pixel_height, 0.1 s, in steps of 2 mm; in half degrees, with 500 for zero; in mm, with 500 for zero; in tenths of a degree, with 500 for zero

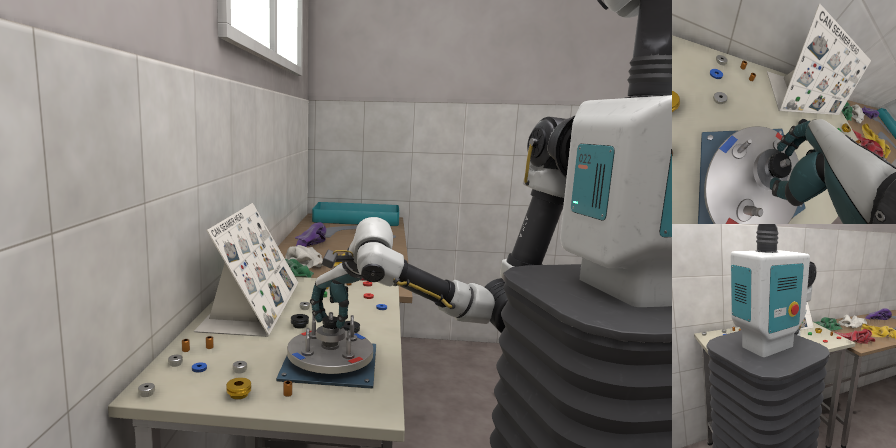R -2 425 1049, 0 100 0, -69 0 73, 40, tips 13 20 124, 24 74 125, 7 75 125, -10 40 61, -22 40 56. Base. Camera 1379, 0 20 98, 100 -2 0

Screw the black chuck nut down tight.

R329318477500456500498t502501500i500500500m500499500r500500502l500500502 B500500500
